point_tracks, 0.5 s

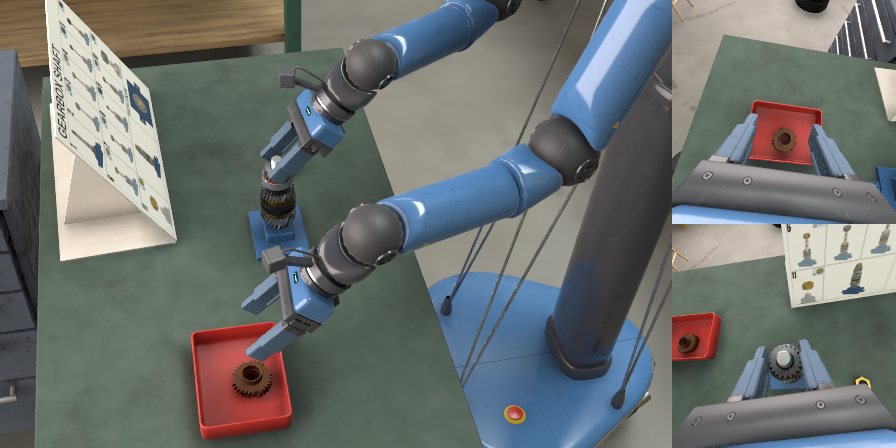R -96 -95 1458, -66 64 39, -29 -70 65, 41. L -106 140 1243, -68 57 46, -15 -72 68, 68. Base. Camera 1155, 3 -69 -72
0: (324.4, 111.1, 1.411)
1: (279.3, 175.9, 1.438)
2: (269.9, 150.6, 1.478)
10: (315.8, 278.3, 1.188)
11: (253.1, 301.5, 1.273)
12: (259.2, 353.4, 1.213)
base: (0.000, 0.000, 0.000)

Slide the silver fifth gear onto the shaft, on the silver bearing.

0: (324.3, 111.8, 1.412)
1: (280.1, 178.9, 1.435)
2: (269.0, 149.1, 1.482)
10: (315.7, 278.4, 1.188)
11: (253.0, 301.6, 1.273)
12: (259.1, 353.5, 1.213)
